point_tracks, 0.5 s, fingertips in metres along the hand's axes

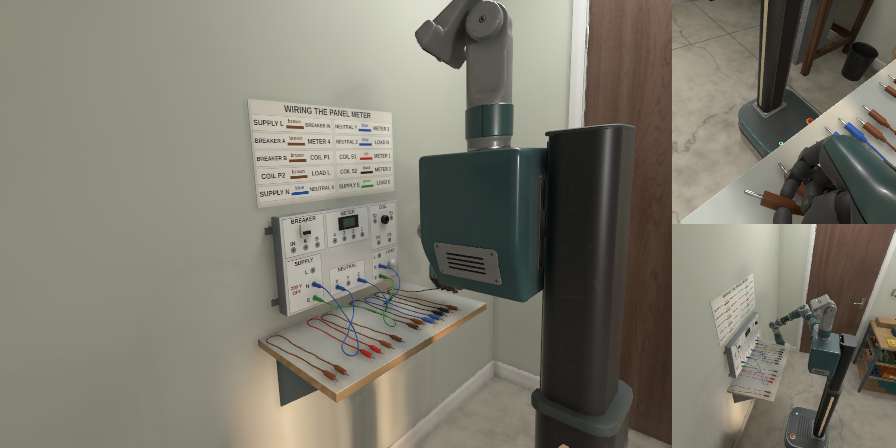R 409 226 1165, 49 86 17, -34 36 -87, 0, tips 18 35 106, 19 57 108, 7 43 66, -9 40 58, -21 40 53. Base. Camera 474, -6 -99 -15
0: (439.9, 260.0, 1.146)
1: (455.5, 288.1, 1.174)
2: (455.2, 291.2, 1.157)
3 thumb: (0.018, 0.035, 0.106)
4 index: (0.019, 0.057, 0.108)
5 middle: (0.007, 0.043, 0.066)
6 ring: (-0.009, 0.040, 0.058)
7 little: (-0.021, 0.040, 0.053)
base: (0.000, 0.000, 0.000)

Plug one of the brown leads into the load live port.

0: (440.8, 252.5, 1.102)
1: (445.5, 277.8, 1.170)
2: (448.0, 281.5, 1.153)
3 thumb: (0.019, 0.045, 0.102)
4 index: (0.021, 0.047, 0.102)
5 middle: (0.007, 0.044, 0.064)
6 ring: (-0.010, 0.042, 0.056)
7 little: (-0.021, 0.041, 0.051)
